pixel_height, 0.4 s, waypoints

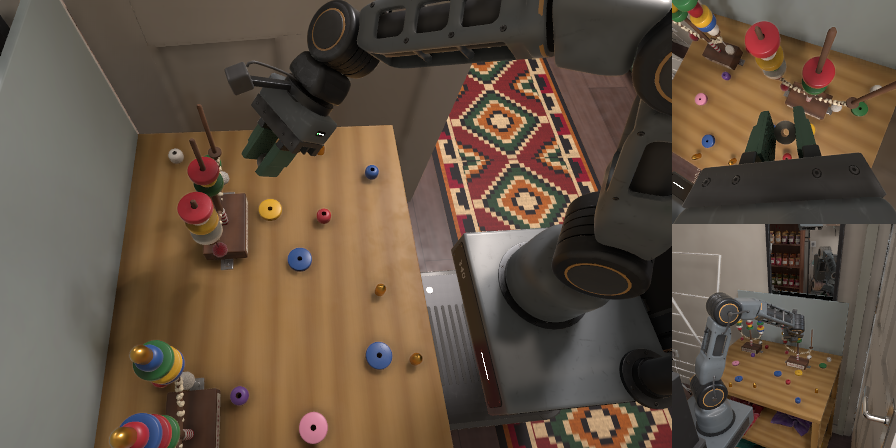R -72 484 334, -56 71 -43, -61 1 80, 25. Base. Camera 716, 5 90 44, 100 -6 0

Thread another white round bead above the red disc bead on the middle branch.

R209121297499521501475
